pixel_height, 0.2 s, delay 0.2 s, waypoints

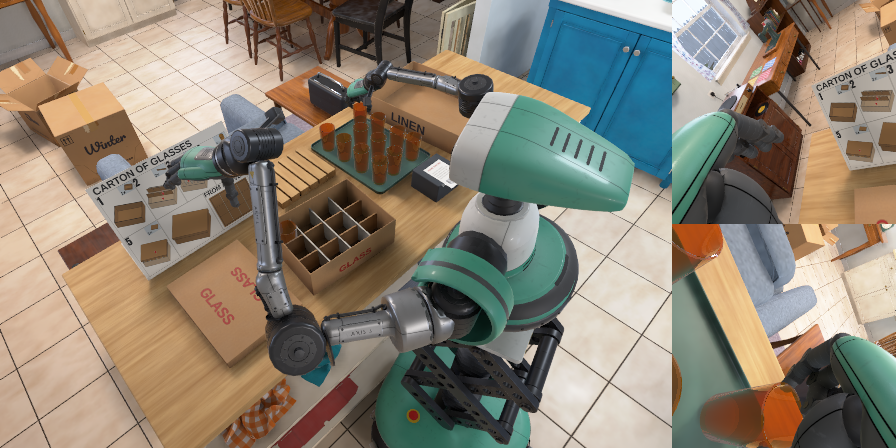R 38 934 1382, 15 94 31, -91 0 42, 33, tips 15 13 124, 15 78 125, 6 44 71, -10 40 63, -21 39 56. L -279 575 603, -25 96 11, 89 27 -37, 96, tips 15 12 123, 21 -106 124, 4 -106 125, -13 -107 122, -28 -104 102. Base. Camera 1029, -4 75 66, 100 5 0

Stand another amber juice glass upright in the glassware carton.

R358090168500499500486t500515498i501484498m500500495r500500496l500500497 L206188456500500500500t500500500 B500500500
